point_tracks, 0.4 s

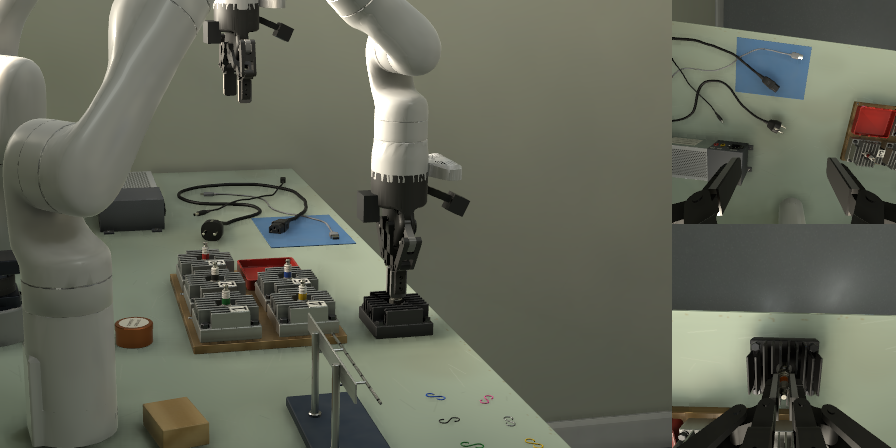R 82 72 1509, -2 97 25, 26 24 -94, 9. L -166 -222 1880, -1 97 25, 35 24 -91, 85. Camera 511, 1 -97 -25
0: (398.1, 189.3, 1.479)
1: (392.2, 273.2, 1.523)
2: (398.8, 279.4, 1.495)
10: (235.6, 18.4, 1.851)
11: (244.9, 95.1, 1.832)
12: (228.1, 87.0, 1.928)

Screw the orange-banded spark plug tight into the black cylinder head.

0: (398.1, 189.1, 1.480)
1: (397.1, 274.1, 1.518)
2: (394.1, 278.2, 1.500)
